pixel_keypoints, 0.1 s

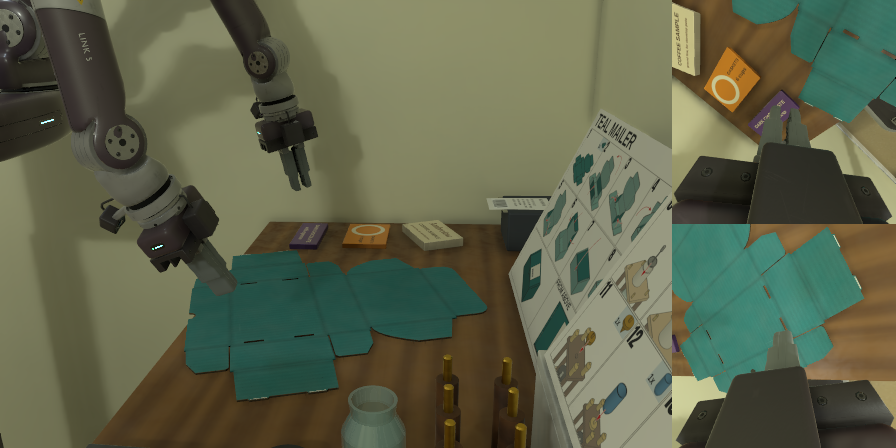R -144 75 793, 46 73 50, -14 62 -78, 0. L -65 -77 1135, 23 90 36, -90 34 -28, 10. Base. Camera 1225, -4 -95 -31

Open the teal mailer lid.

R369511477425599489422616489 L453361503466458504478451500 B500500500
